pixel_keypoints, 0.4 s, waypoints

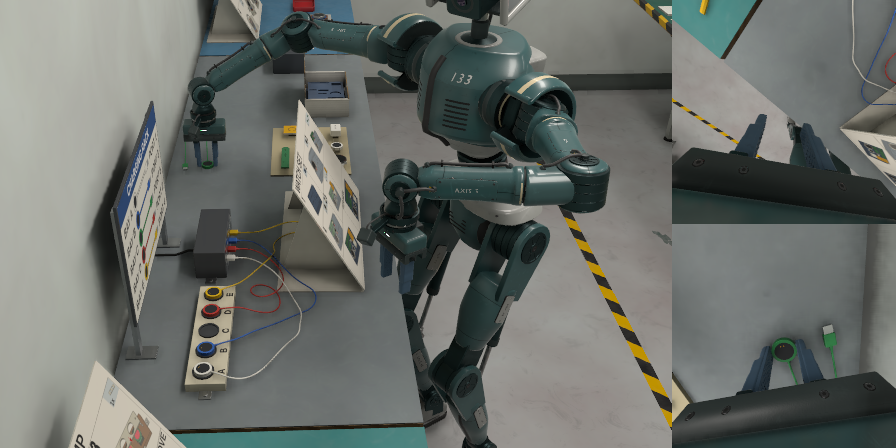R -354 -173 2206, -1 84 55, -100 3 -7, 33. L 110 100 1479, -1 83 55, -52 -47 71, 48. Base. Camera 1951, 0 -83 -56

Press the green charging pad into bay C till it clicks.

R368345499375404499368404500 L561499500548565500569594500
